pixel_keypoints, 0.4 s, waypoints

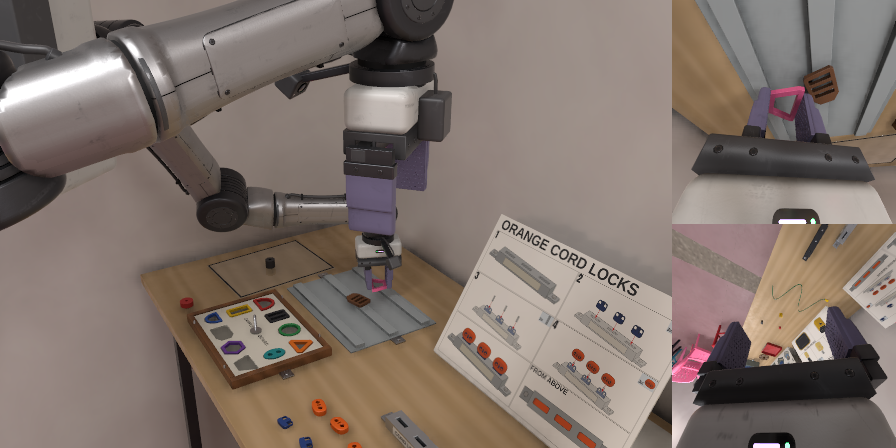R 48 -25 590, 2 91 41, 36 -39 85, 94. L 94 126 1483, 3 91 41, -100 6 -6, 33. Base. Camera 778, -2 -91 -41

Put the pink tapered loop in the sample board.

R554252500533493500570425500 L512528463504599473523606455 B500500500
